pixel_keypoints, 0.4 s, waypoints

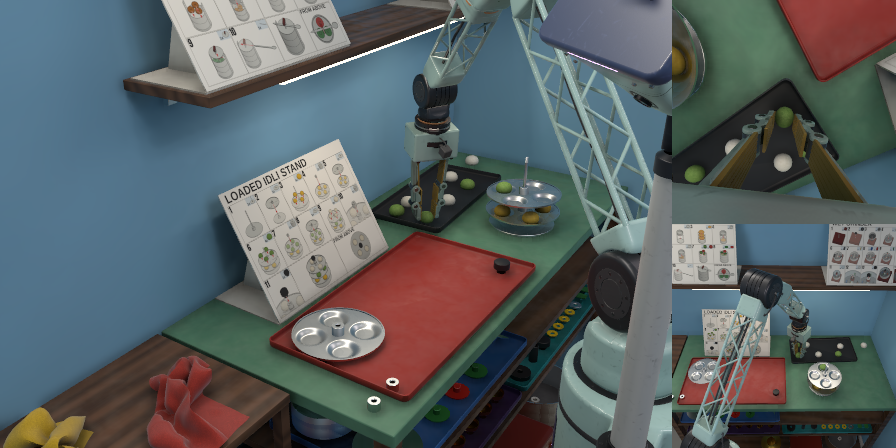R 241 -41 2046, 0 85 52, -97 13 -22, 37. Camera 1715, -2 -90 -43

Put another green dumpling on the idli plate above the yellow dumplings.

R644375455648437456631441457
